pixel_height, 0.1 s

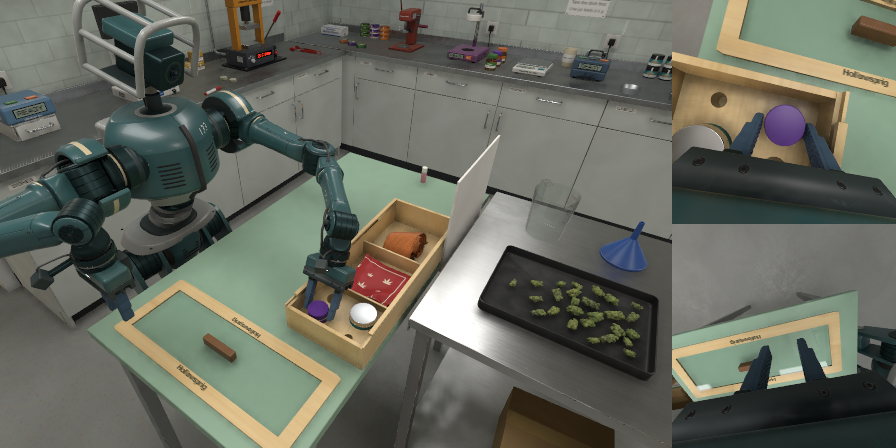R -417 592 528, 0 100 0, -82 0 58, 36. L -36 715 636, -25 90 -37, -82 0 57, 56. Base. Camera 763, 0 59 81, 100 0 0

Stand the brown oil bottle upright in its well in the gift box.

R119307170 L318300073500500500500
